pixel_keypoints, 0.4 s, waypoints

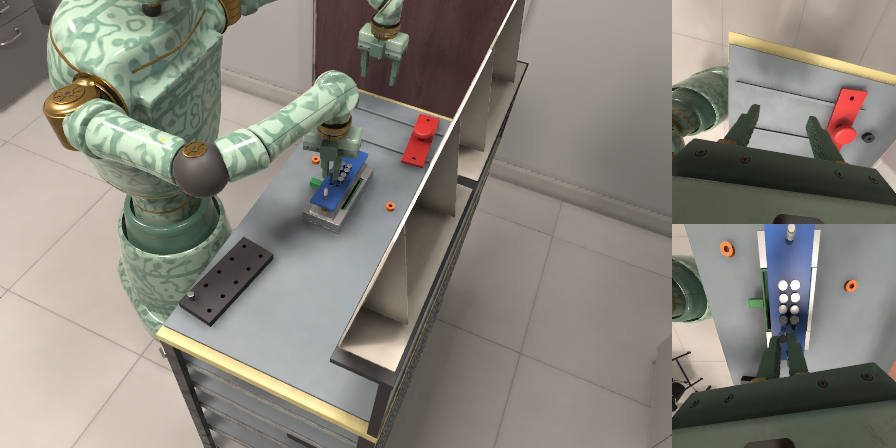R -11 -110 1203, -5 63 78, 98 20 -10, 12. L 107 -373 1418, -5 64 77, 90 36 -23, 65. Base. Camera 984, 4 -63 -77

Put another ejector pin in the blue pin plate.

R496360500488422500500426500 L547214499557285500526270499 B500500500
